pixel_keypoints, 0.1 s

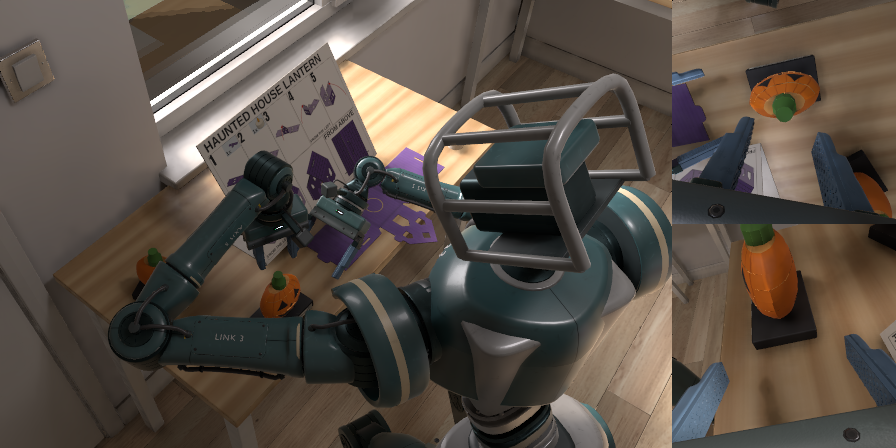R -40 73 1351, -51 86 -2, -79 -47 39, 98. L -106 57 1192, -1 64 77, -89 34 -29, 50. Base. Camera 1139, 1 -65 -76

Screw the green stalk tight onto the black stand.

R515465501507561501463520501 L436481500 B500500500
